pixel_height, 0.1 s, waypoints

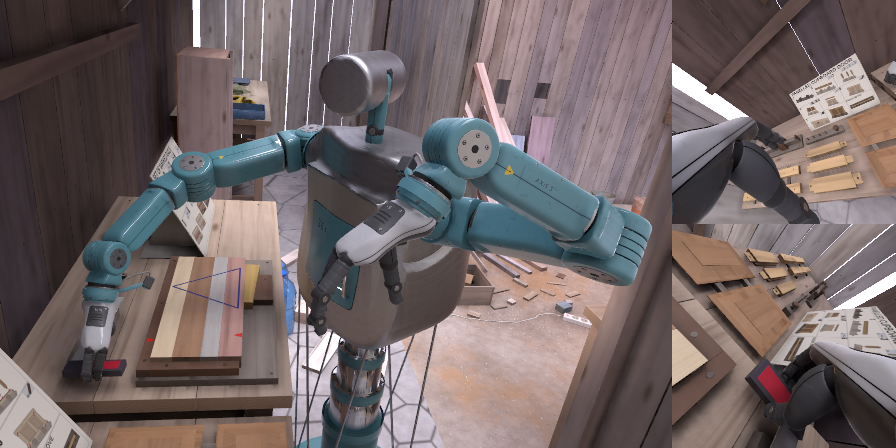R -413 732 838, -15 98 8, 14 10 -98, 30, tips 16 23 124, 19 68 125, 4 68 125. L 59 343 530, 0 100 0, 84 0 54, 96, tips 15 12 123, 21 -106 124, 4 -106 125. Base. Camera 788, 4 41 91, 100 -9 0

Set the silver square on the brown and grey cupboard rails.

R102352085500500500486t503535487i501475491m501489496 L358306445500500500500 B500500500
